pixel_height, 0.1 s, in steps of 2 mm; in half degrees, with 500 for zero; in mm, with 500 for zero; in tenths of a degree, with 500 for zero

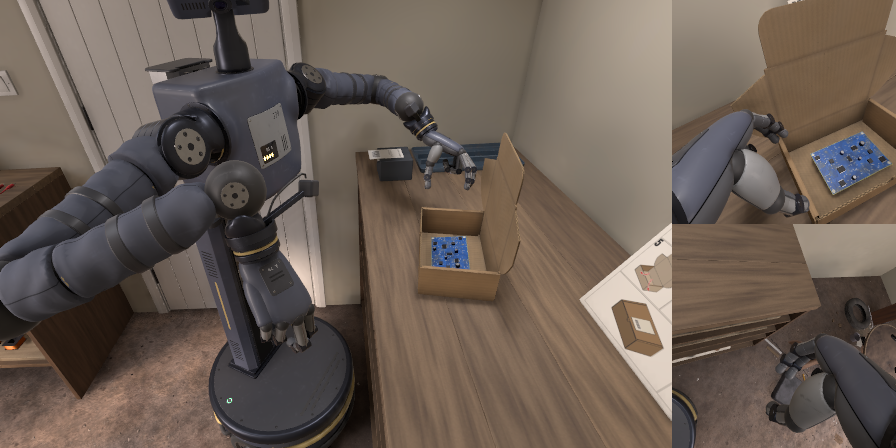R -97 425 379, -20 95 24, 61 31 -73, 37, tips 15 21 125, 24 72 125, 6 73 125, -10 40 66, -21 39 60. L 254 437 822, -7 88 -47, -96 7 28, 78, tips 15 -1 125, 24 -93 125, 7 -94 126, -10 -40 66, -21 -39 60. Base. Camera 1439, -3 55 83, 100 5 0

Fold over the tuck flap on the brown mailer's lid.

R288322507500499500501t500500500i500500500m500500500r500500500l500500500 L448186501500503500501t500500500i500500500m500501500r500500501l500500501 B500500518
